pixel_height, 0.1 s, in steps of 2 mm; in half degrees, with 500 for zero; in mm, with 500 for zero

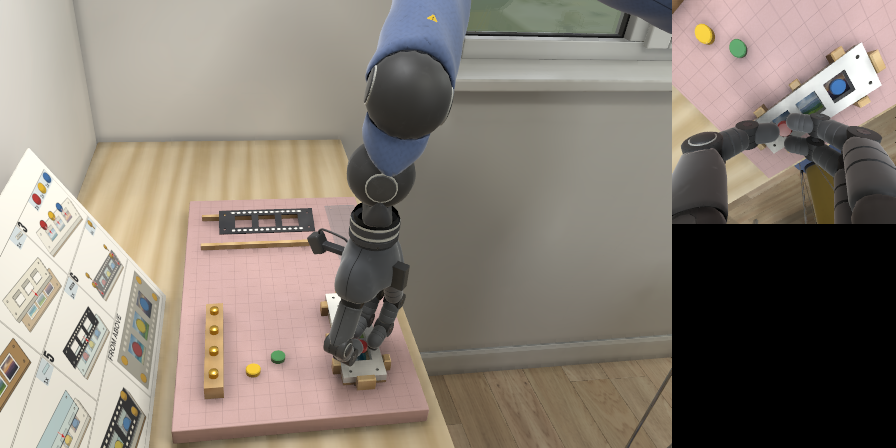R 69 586 602, -1 100 -1, 52 1 85, 6, tips 0 -17 160, 15 12 160, -15 11 161. Camera 1502, 3 55 84, 100 -6 0

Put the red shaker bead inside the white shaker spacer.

R359345457500500500494t500508496i500495497m500494496
